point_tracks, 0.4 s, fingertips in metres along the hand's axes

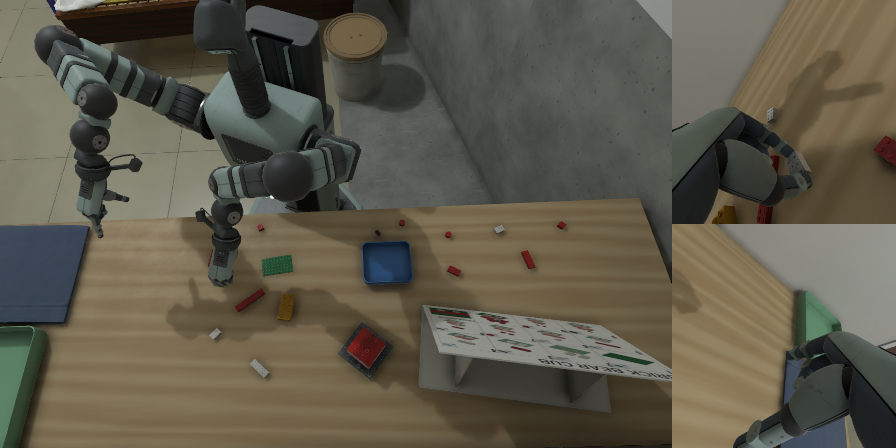R -515 -17 963, 4 42 91, -40 84 -37, 61, tips 13 -11 103, 13 89 104, 5 37 62, -9 33 55. L -277 134 1050, 3 47 88, 27 -85 44, 11, tips 13 -23 105, 13 -55 105, 6 -37 56, -8 -35 49. Base. Camera 1037, -4 -42 -91
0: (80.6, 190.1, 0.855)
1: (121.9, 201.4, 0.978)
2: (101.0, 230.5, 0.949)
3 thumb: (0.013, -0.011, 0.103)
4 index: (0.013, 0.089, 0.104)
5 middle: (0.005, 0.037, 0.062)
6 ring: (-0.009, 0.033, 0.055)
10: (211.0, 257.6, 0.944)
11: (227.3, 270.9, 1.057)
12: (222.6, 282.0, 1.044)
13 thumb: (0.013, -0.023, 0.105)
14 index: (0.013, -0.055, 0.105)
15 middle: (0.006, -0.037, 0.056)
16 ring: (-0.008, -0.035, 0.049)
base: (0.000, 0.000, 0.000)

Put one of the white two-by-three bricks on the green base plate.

0: (80.8, 190.1, 0.855)
1: (122.1, 201.5, 0.978)
2: (101.1, 230.6, 0.948)
3 thumb: (0.013, -0.010, 0.103)
4 index: (0.014, 0.089, 0.104)
10: (211.1, 257.8, 0.944)
11: (226.6, 272.9, 1.055)
12: (223.5, 280.2, 1.046)
13 thumb: (0.013, -0.029, 0.102)
14 index: (0.014, -0.048, 0.104)
base: (-0.011, -0.015, 0.103)
